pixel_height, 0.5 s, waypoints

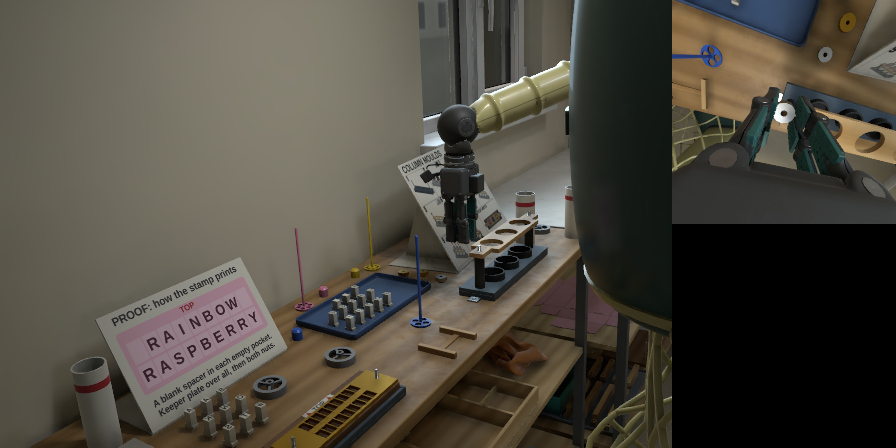R 238 407 1290, 0 100 0, 60 1 80, 23. Camera 558, -2 27 96, 100 8 0

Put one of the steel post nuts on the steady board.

R474230148501500499491
